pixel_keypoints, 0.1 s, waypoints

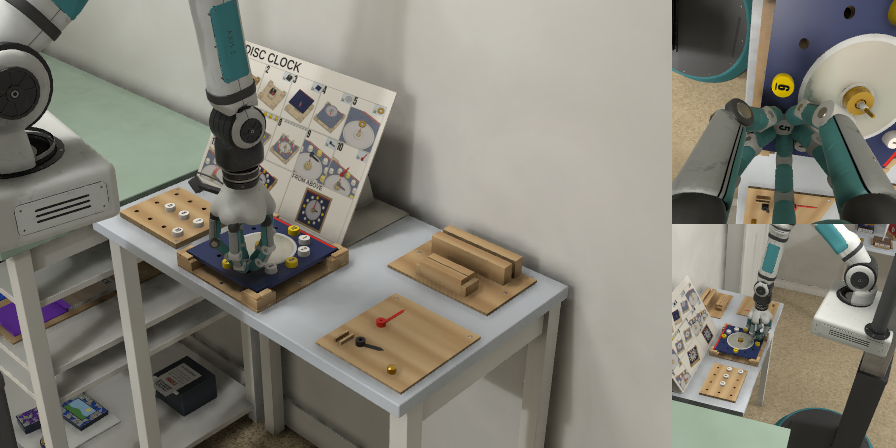R -151 61 1651, 1 87 49, 100 -4 4, 15, tips 0 -17 146, 16 -5 146, 9 12 145, -9 12 146, -15 -5 146. Base. Camera 923, -1 -87 -49

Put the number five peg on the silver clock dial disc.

R406470505405563505417563504t500510494i485505491m492489492r510489492l515504491 B500501500
